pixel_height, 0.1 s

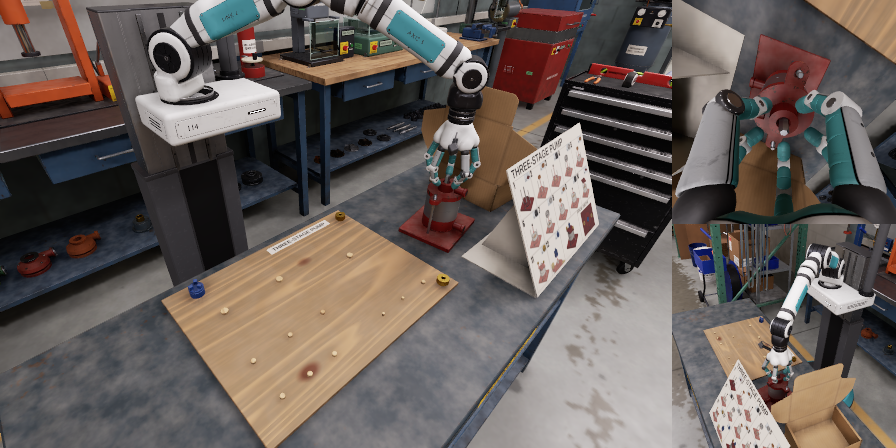R 295 446 830, 0 100 0, -26 0 96, 55, tips 0 -36 147, 34 -11 147, 21 29 146, -21 29 147, -34 -11 147. Base. Camera 609, 1 59 81, 100 -1 0

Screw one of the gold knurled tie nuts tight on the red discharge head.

R449168194500496499510t500495500i505499500m503504500r497504500l495499500 B500500500
